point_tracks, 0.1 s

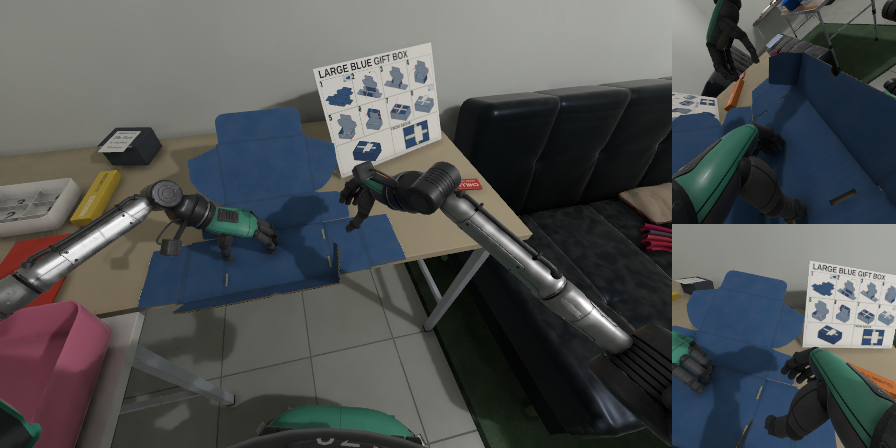R 25 -25 571, -47 58 67, -11 -79 60, 62, tips 15 8 124, 21 86 125, 4 86 125, -12 86 122, -27 88 109. L -199 67 622, 2 64 77, -97 20 -14, 83, tips 15 2 124, 21 -96 125, 4 -96 126, -12 -97 121, -28 -97 106. Base. Head 3 45. Camera 1332, -1 -65 -76
0: (379.0, 171.9, 0.491)
1: (349.5, 226.6, 0.546)
2: (344.2, 197.4, 0.596)
3: (0.015, 0.008, 0.124)
4: (0.021, 0.086, 0.125)
5: (0.004, 0.086, 0.125)
6: (-0.012, 0.086, 0.122)
7: (-0.027, 0.088, 0.109)
10: (233.9, 217.8, 0.530)
11: (227.4, 256.2, 0.615)
12: (272.2, 246.9, 0.629)
13: (0.015, 0.002, 0.124)
14: (0.021, -0.096, 0.125)
15: (0.004, -0.096, 0.126)
16: (-0.012, -0.097, 0.121)
17: (-0.028, -0.097, 0.106)
base: (0.000, 0.000, 0.000)
head: (0.061, 0.779)

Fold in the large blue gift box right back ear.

0: (391.4, 159.0, 0.541)
1: (357.9, 211.2, 0.567)
2: (353.6, 190.8, 0.631)
3: (0.015, 0.009, 0.124)
6: (-0.013, 0.086, 0.122)
10: (235.4, 220.9, 0.537)
11: (228.7, 258.6, 0.621)
12: (272.5, 249.6, 0.636)
13: (0.014, 0.000, 0.125)
14: (0.021, -0.096, 0.126)
15: (0.003, -0.099, 0.126)
17: (-0.027, -0.096, 0.106)
